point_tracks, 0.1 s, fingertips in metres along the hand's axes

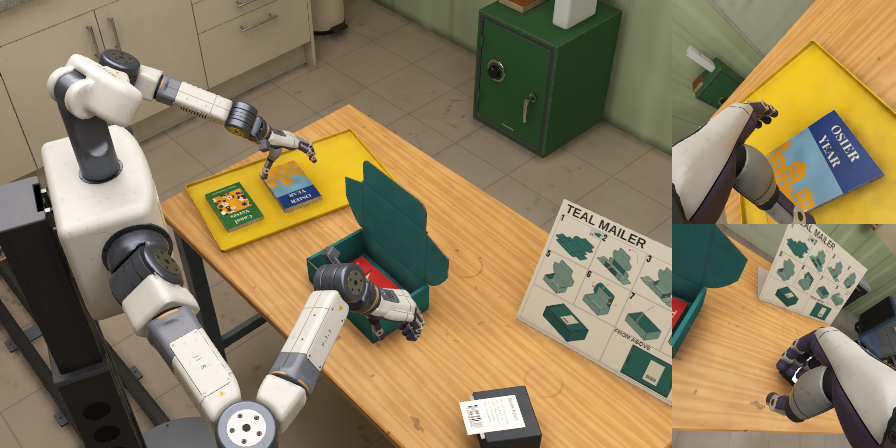R 111 207 1636, 6 73 68, 93 -29 22, 30, tips 16 24 125, 21 69 125, 4 69 125, -12 70 121, -27 72 109. L -127 -149 2273, 6 73 68, -90 34 -28, 96, tips 15 24 116, 21 -119 116, 4 -119 118, -12 -119 114, -28 -115 94. Base. Camera 1500, -6 -73 -68
0: (390.8, 287.3, 1.555)
1: (380.1, 333.2, 1.631)
2: (403.8, 325.0, 1.642)
3 thumb: (0.016, 0.024, 0.125)
4 index: (0.021, 0.069, 0.125)
5 middle: (0.004, 0.069, 0.125)
6 ring: (-0.012, 0.070, 0.121)
7 little: (-0.027, 0.072, 0.109)
10: (283.4, 132.2, 2.191)
11: (268.4, 174.9, 2.256)
12: (307.5, 161.0, 2.289)
13 thumb: (0.015, 0.024, 0.116)
14 index: (0.021, -0.119, 0.116)
15 middle: (0.004, -0.119, 0.118)
16 ring: (-0.012, -0.119, 0.114)
17 little: (-0.028, -0.115, 0.094)
base: (0.000, 0.000, 0.000)

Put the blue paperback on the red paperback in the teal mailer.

0: (390.8, 287.5, 1.555)
1: (380.1, 333.3, 1.631)
2: (403.7, 325.2, 1.642)
4 index: (0.020, 0.070, 0.125)
10: (283.5, 133.3, 2.194)
11: (268.6, 175.9, 2.259)
12: (307.6, 162.0, 2.292)
14 index: (0.021, -0.118, 0.117)
17 little: (-0.028, -0.116, 0.094)
